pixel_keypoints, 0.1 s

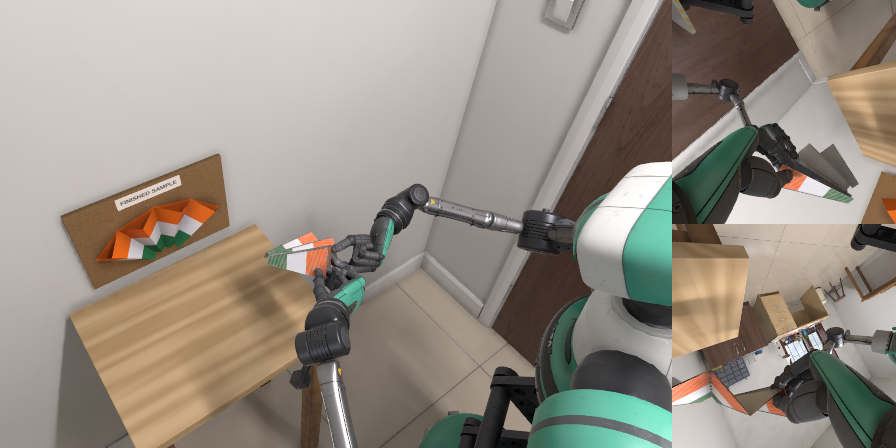R -8 63 1006, -92 6 -39, 16 96 -24, 0, tips 17 39 124, 27 51 125, 5 48 124, -10 43 56, -22 42 51. L -26 93 948, -44 -54 72, -80 -13 -58, 0, tips 14 -42 123, 22 -51 125, 6 -54 126, -10 -43 56, -22 -42 51. Base. Camera 1002, 6 -68 -73

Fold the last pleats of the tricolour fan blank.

R549540500494540500496555500t499533483i492487494m499486490r500499500l501499500 L515638500480572500489573500t512467482i497516492m499523484r500501500l500500500 B500500500
